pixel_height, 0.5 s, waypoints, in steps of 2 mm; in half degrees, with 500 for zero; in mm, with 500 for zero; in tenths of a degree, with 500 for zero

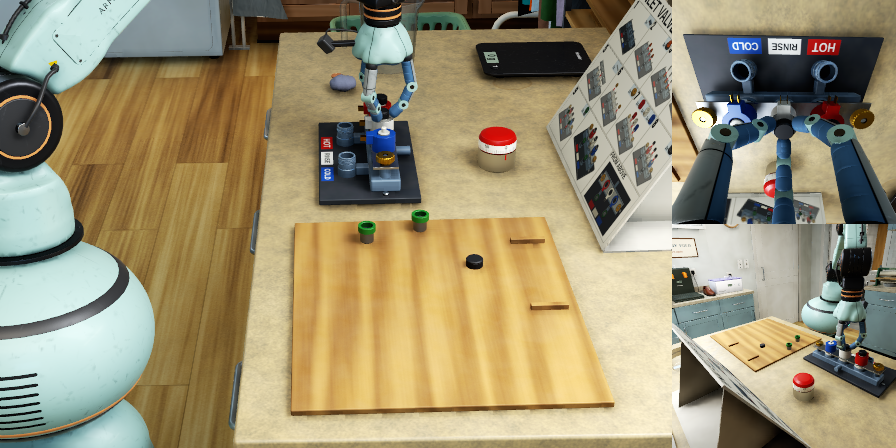R 64 735 1649, 1 100 1, 47 -1 88, 22, tips 0 -19 147, 17 9 147, -16 9 147. Base. Camera 1697, -1 50 87, 100 2 0

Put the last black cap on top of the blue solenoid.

R382098490500500500527t500487500i511506500m488507500 B500500500
